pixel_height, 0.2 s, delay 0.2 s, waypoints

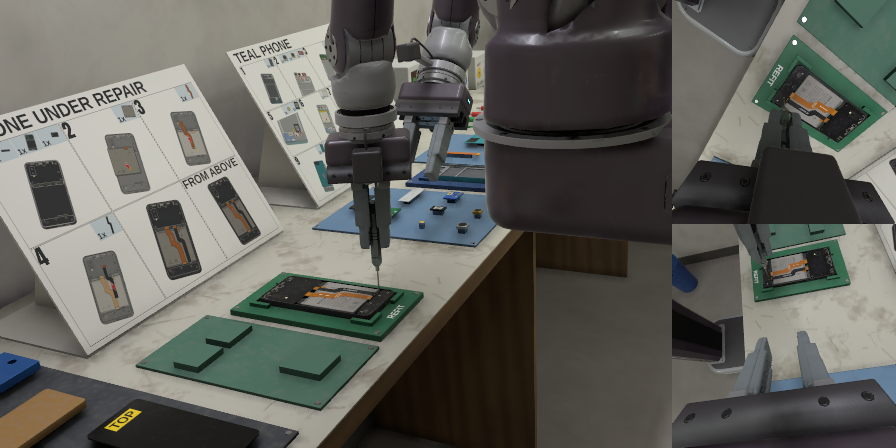R 84 310 1053, -33 75 -58, -88 -1 48, 32. L 15 338 887, 0 100 0, -100 0 9, 12. Base. Camera 428, -3 34 94, 100 9 0

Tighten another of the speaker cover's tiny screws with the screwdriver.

R417168118500499500500 L374237087500500500488 B500500500
